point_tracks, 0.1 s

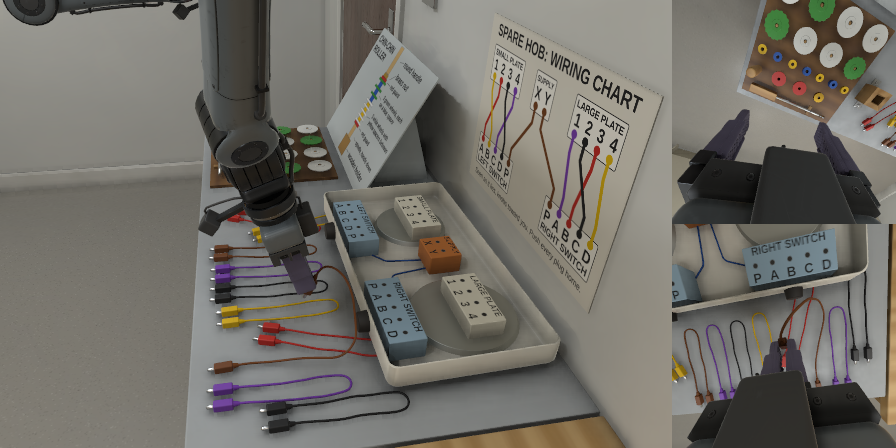R -47 80 780, 27 78 57, 21 53 -82, 11. L -257 -362 1258, -1 84 54, 40 50 -77, 94. Base. Camera 589, 1 -84 -54
0: (274.5, 212.8, 0.712)
1: (300.5, 272.2, 0.793)
2: (304.0, 285.3, 0.767)
10: (218.6, 12.0, 1.194)
11: (230.4, 73.5, 1.214)
12: (218.2, 60.0, 1.302)
base: (0.000, 0.000, 0.000)

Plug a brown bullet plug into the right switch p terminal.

0: (278.1, 215.1, 0.724)
1: (320.9, 267.9, 0.799)
2: (323.6, 276.1, 0.782)
10: (218.6, 11.9, 1.194)
11: (230.3, 73.4, 1.214)
12: (218.2, 59.9, 1.302)
